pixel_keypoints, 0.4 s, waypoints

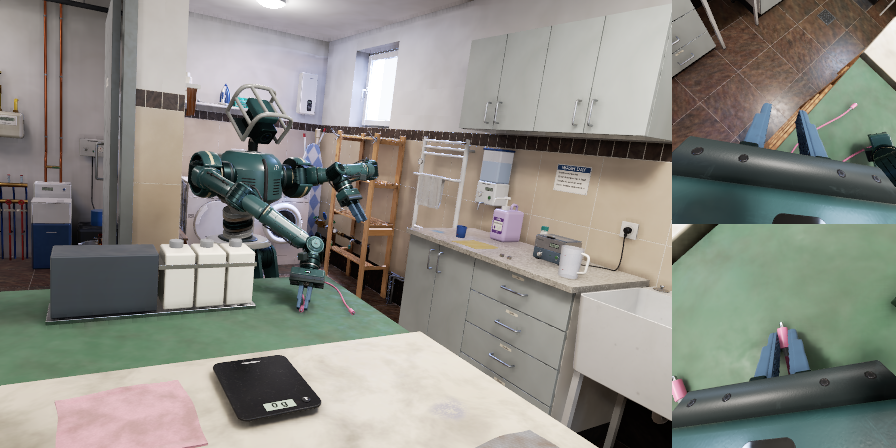R -106 257 1474, -14 86 -50, -99 -13 6, 12. L 96 -20 1767, 47 87 -16, -48 10 -87, 34. Base. Camera 1405, 10 -98 -18

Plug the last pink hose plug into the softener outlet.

R458547530458596532452596530 L506477459513522449523521444 B500500500
